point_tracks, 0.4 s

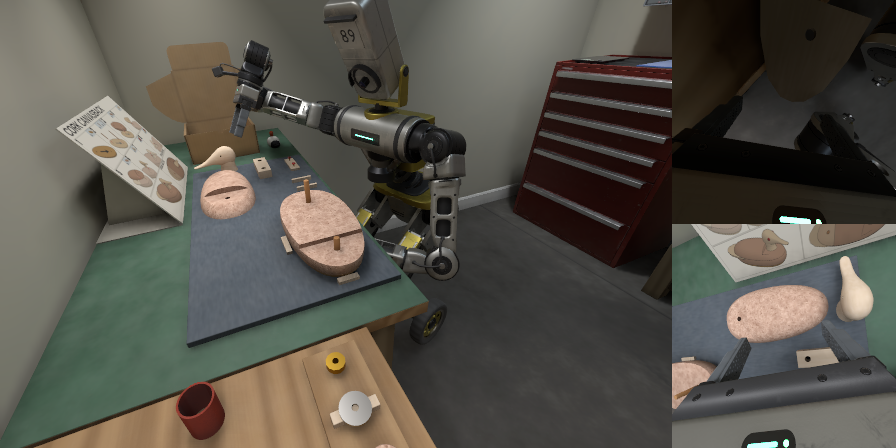R -285 -266 876, -33 92 19, -41 -33 85, 99. L 9 221 1007, 2 83 56, 58 -47 67, 110. Base. Camera 1197, -6 -84 -54
0: (247.0, 87.7, 0.852)
1: (238.3, 131.6, 0.825)
2: (232.7, 128.6, 0.926)
10: (337.3, 262.8, 0.940)
11: (348.7, 278.7, 1.050)
12: (325.9, 302.9, 0.964)
base: (0.000, 0.000, 0.000)

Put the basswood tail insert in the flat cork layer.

10: (327.9, 257.5, 0.965)
11: (341.0, 274.0, 1.073)
12: (318.1, 297.2, 0.987)
